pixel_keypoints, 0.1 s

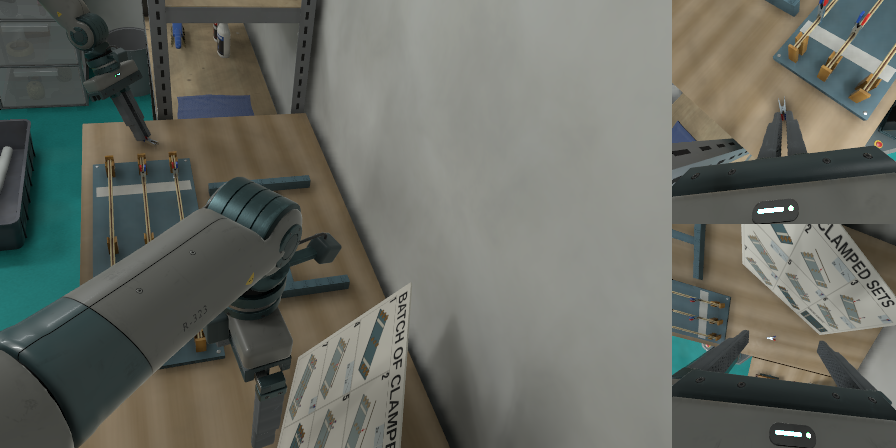R -108 187 678, -14 71 69, 41 67 -62, 128. L -479 -222 1435, 32 82 47, -46 57 -68, 9. Base. Camera 917, 14 -71 -69

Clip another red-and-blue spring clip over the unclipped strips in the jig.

R410645500389662500428822500 L280276477301350476307345474 B500500500
